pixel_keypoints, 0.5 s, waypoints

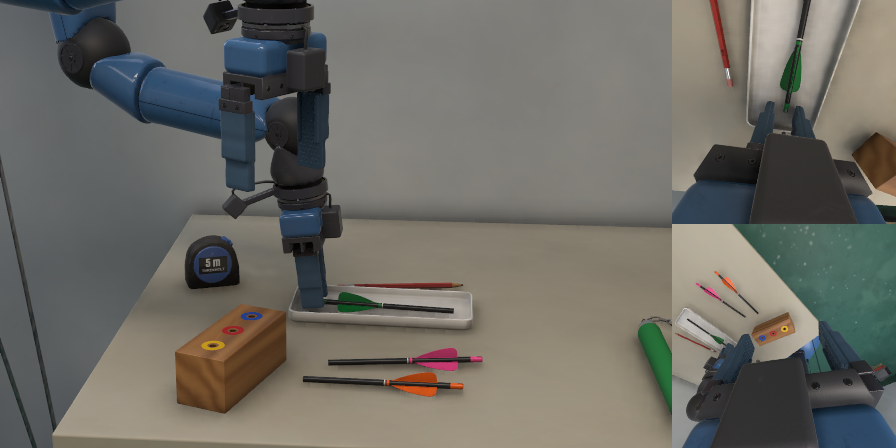R -56 -56 1067, -1 95 31, -61 24 -76, 94. L -29 91 1465, 11 95 30, -11 31 -95, 28. Camera 558, 1 -95 -31

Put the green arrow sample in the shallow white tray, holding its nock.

R440223500 L463394486468551464480508508
